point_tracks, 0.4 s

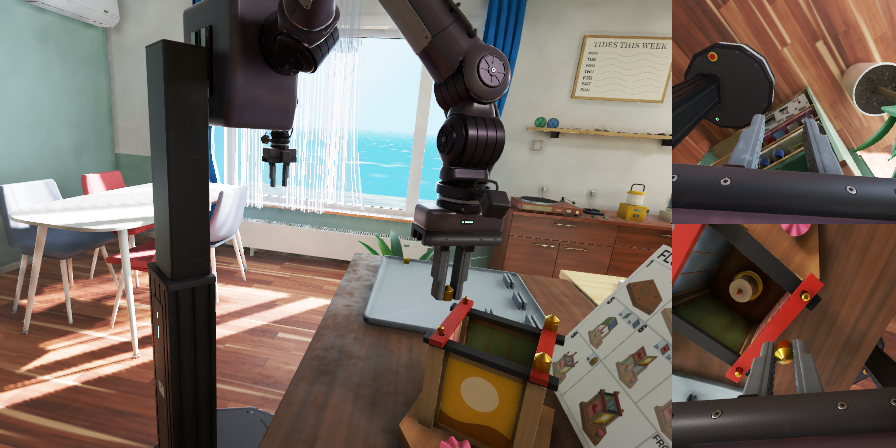R 158 94 543, -7 96 25, -98 -2 -21, 17. L -198 -141 1320, -7 97 25, 77 -11 63, 36. Base. Camera 422, 7 -97 -25
0: (458.6, 206.8, 0.513)
1: (457.6, 288.5, 0.547)
2: (433.9, 289.1, 0.540)
10: (278.9, 147.2, 1.290)
11: (284.8, 182.0, 1.337)
12: (270.8, 182.7, 1.302)
base: (0.000, 0.000, 0.000)

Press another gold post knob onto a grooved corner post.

0: (457.1, 222.5, 0.468)
1: (453.3, 310.8, 0.501)
2: (433.7, 311.4, 0.495)
10: (279.0, 147.1, 1.289)
11: (284.9, 182.0, 1.337)
12: (271.0, 182.7, 1.301)
